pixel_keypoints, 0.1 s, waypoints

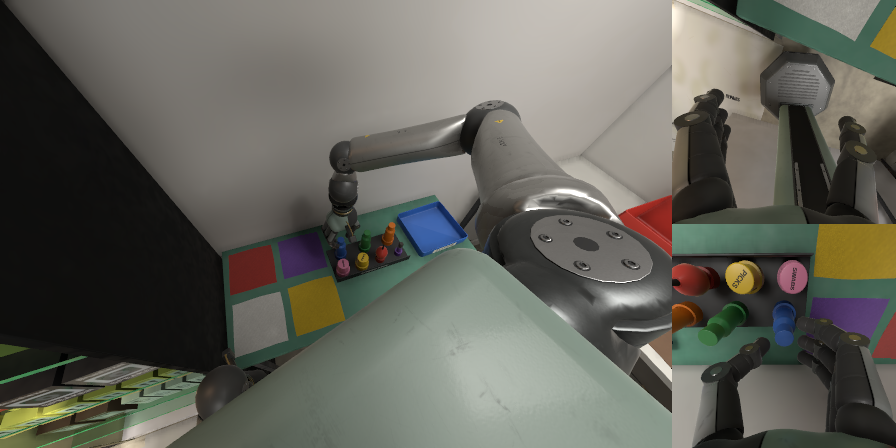R 17 42 795, -1 58 82, -92 31 -23, 32, tips 0 -26 145, 23 23 146, 0 24 146, -23 23 146. L -181 404 577, 0 58 82, 83 -45 32, 126, tips 0 76 145, 23 -74 147, 0 -74 147, -23 -74 147. Base. Camera 806, 0 -58 -82

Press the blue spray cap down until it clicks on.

R505483492512512494495521491t500499501i500500500m500500500r500500500 L409750500451720500395782500 B500500500
